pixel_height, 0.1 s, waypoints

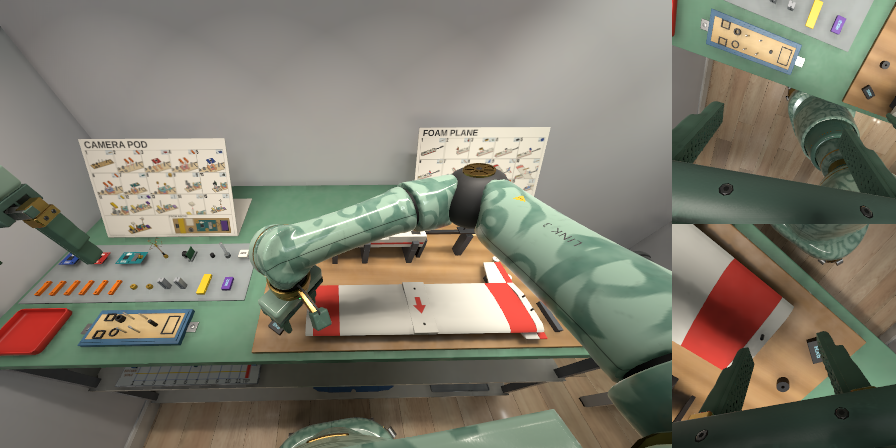R -75 466 190, 0 100 -1, -60 0 -80, 61. L -378 236 165, 0 100 0, 99 0 14, 110. Base. Head -8 46. Camera 564, 0 72 69, 100 0 0

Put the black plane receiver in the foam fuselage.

R299312098500500500500 L036257330501500500500 B500508506
